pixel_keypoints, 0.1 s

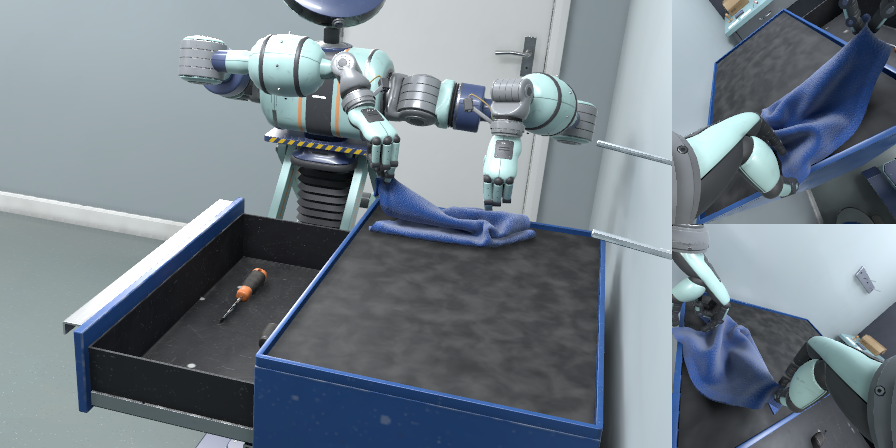R 92 -88 1615, 5 96 29, 46 24 -86, 0, tips 16 37 123, 17 54 124, 7 45 62, -10 43 55. L 304 -40 1677, 0 80 60, 20 -59 78, 23, tips 15 -20 124, 15 -73 126, 6 -43 74, -10 -40 66. Camera 779, 6 -92 -38

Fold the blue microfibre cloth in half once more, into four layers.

R545336500t502517494i503484493m500499501r500500500 L658404500651472498650488501t500500500i500500500m499500500r500499499
